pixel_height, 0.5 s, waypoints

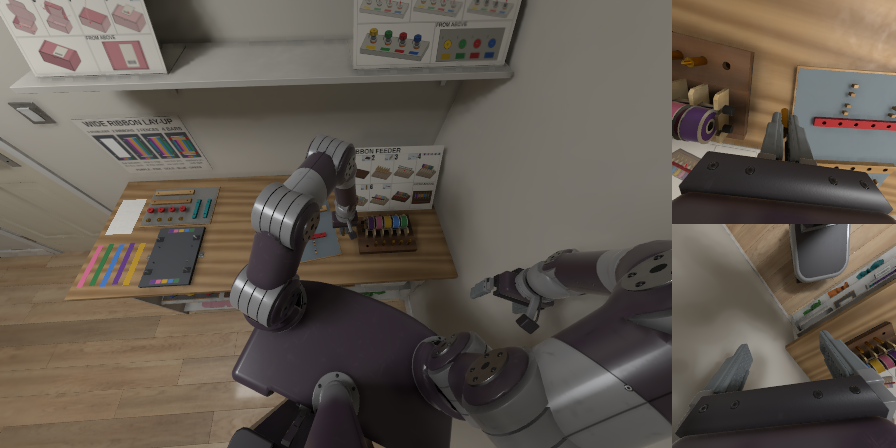R 417 606 130, 0 100 0, -93 0 36, 94. L 31 811 454, -1 100 5, -99 -1 -10, 10. Base. Head 21 59. Camera 913, 0 86 51, 100 0 0

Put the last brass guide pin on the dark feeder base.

R495299307500500500500 L367237094512505501490 B500500500
